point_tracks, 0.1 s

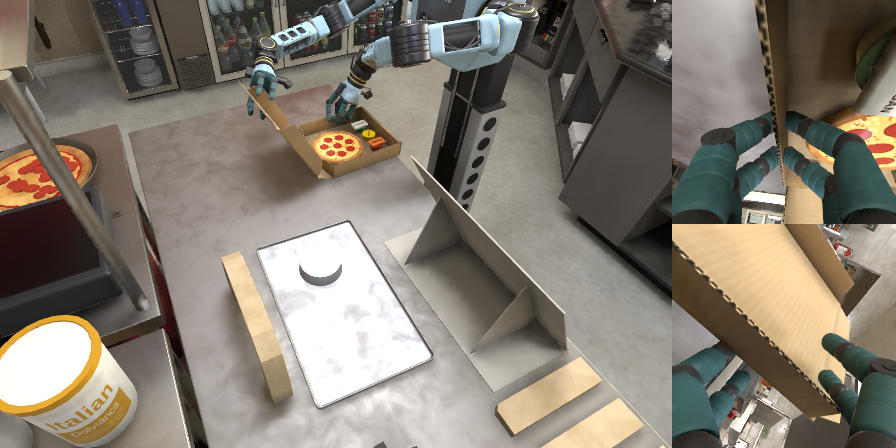R -213 -341 1181, 2 87 -49, 43 -45 -78, 64, tips 19 -41 131, 19 40 131, -19 40 131, -19 -40 131. L -7 -347 1377, -49 69 53, 46 72 -52, 0, tips 18 6 129, 19 -6 130, -19 -8 130, -19 4 129. Base. Camera 811, 0 -68 -73
0: (262.6, 73.3, 1.240)
1: (255.8, 112.5, 1.214)
2: (264.4, 92.5, 1.148)
3: (0.019, -0.041, 0.131)
4: (0.019, 0.040, 0.131)
5: (-0.019, 0.040, 0.131)
6: (-0.019, -0.040, 0.131)
10: (351.5, 86.5, 1.314)
11: (334.3, 119.7, 1.372)
12: (331.6, 116.2, 1.382)
13: (0.018, 0.006, 0.129)
14: (0.019, -0.006, 0.130)
15: (-0.019, -0.008, 0.130)
16: (-0.019, 0.004, 0.129)
base: (0.000, 0.000, 0.000)

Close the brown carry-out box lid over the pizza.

0: (262.5, 51.0, 1.201)
1: (258.9, 89.2, 1.166)
2: (269.0, 66.2, 1.108)
3: (0.019, -0.037, 0.130)
5: (-0.019, 0.039, 0.131)
10: (351.5, 86.8, 1.314)
11: (334.4, 120.0, 1.373)
12: (331.7, 116.4, 1.383)
13: (0.018, -0.022, 0.110)
14: (0.019, 0.035, 0.093)
15: (-0.019, 0.032, 0.095)
16: (-0.019, -0.033, 0.095)
